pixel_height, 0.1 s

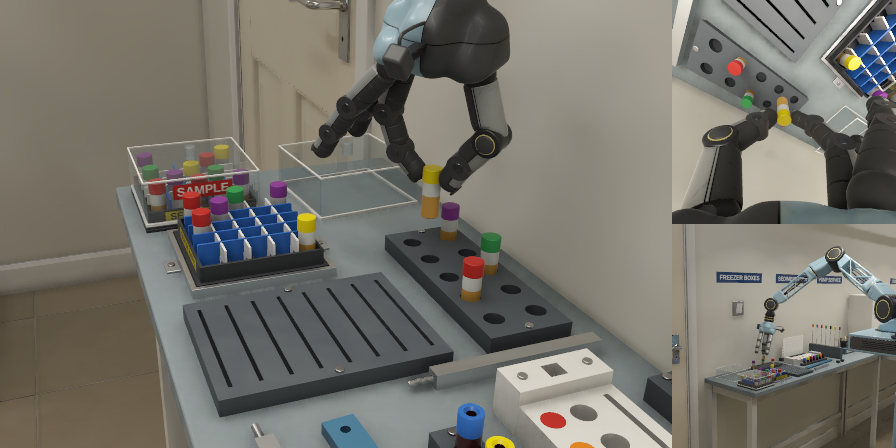R 99 250 706, 1 99 16, -83 -9 55, 15, tips 0 -20 176, 30 111 168, 0 18 178, -30 109 168. Camera 370, 1 41 91, 100 -1 0

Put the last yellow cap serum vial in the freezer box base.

R409156128500490501486t500504499i500493504m500493498r500495503
